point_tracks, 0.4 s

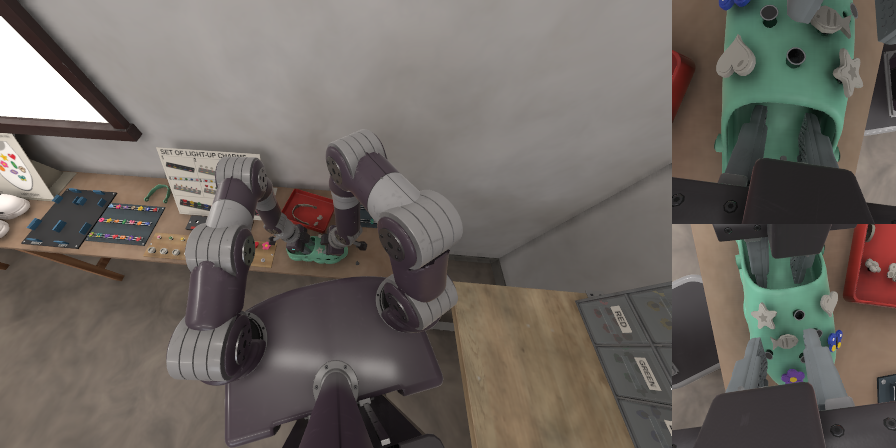R -31 84 842, -29 28 91, 4 -95 31, 34. L -105 99 913, 42 47 78, -8 87 -48, 30. Base. Head -13 61. Camera 897, 0 -49 -87
0: (336.4, 238.3, 0.733)
1: (326.4, 252.5, 0.834)
2: (327.2, 238.3, 0.851)
10: (292.3, 234.8, 0.820)
11: (308.3, 253.1, 0.901)
12: (310.0, 241.7, 0.925)
base: (0.000, 0.000, 0.000)
head: (-0.228, 1.063)

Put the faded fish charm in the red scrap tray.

0: (335.7, 239.1, 0.747)
1: (326.0, 253.1, 0.848)
2: (326.6, 239.1, 0.865)
10: (292.6, 235.4, 0.822)
11: (308.5, 253.6, 0.904)
12: (310.2, 242.2, 0.928)
